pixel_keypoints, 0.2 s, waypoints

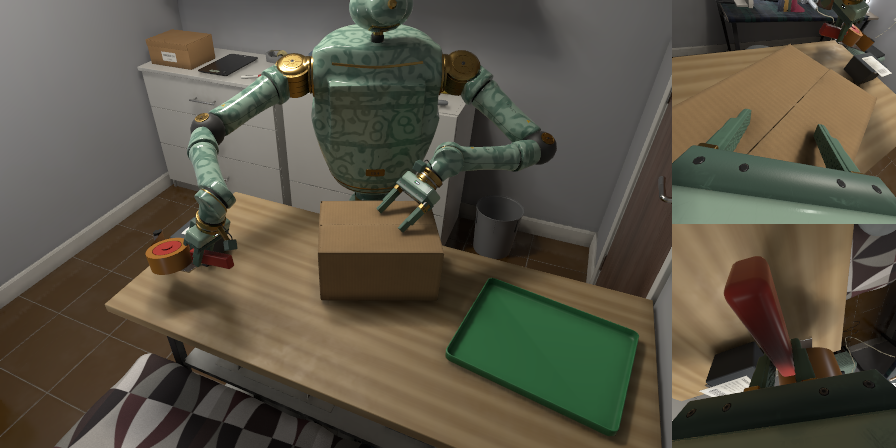R -344 88 1241, -33 70 63, -49 44 -75, 22. L 146 -18 1260, -69 72 4, -49 -51 71, 88. Base. Camera 919, -2 -80 -60

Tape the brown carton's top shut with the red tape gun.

R363461485365519470358523484 L587441502543476503567507503 B500500500
